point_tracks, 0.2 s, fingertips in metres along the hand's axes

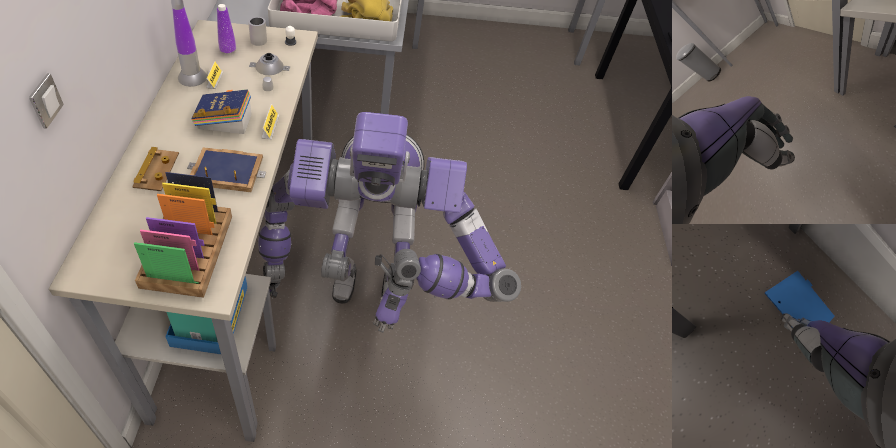R -239 318 2300, 42 61 67, -90 19 39, 29, tips 56 104 74, 27 144 97, 4 152 103, -18 145 98. L 139 281 1761, -2 46 89, 37 -82 43, 13, tips 15 -33 125, 24 -61 126, 6 -60 125, -10 -40 66. Base. Camera 2012, 2 -64 -77
0: (258.0, 288.3, 2.219)
1: (279.0, 304.0, 2.291)
2: (268.2, 305.7, 2.310)
3 thumb: (0.056, 0.104, 0.074)
4 index: (0.027, 0.144, 0.097)
5 middle: (0.004, 0.152, 0.103)
6 ring: (-0.018, 0.145, 0.098)
10: (385.7, 304.0, 1.654)
11: (383.6, 312.6, 1.768)
12: (379.9, 322.4, 1.754)
13 thumb: (0.015, -0.033, 0.125)
14 index: (0.024, -0.061, 0.126)
15 middle: (0.006, -0.060, 0.125)
16 ring: (-0.010, -0.040, 0.066)
base: (0.000, 0.000, 0.000)

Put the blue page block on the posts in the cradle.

0: (263.1, 287.9, 2.222)
1: (284.3, 303.5, 2.292)
2: (273.9, 305.3, 2.311)
4 index: (0.027, 0.144, 0.096)
5 middle: (0.004, 0.149, 0.106)
10: (385.6, 304.0, 1.654)
11: (383.6, 312.5, 1.768)
12: (379.8, 322.4, 1.753)
16 ring: (-0.010, -0.040, 0.067)
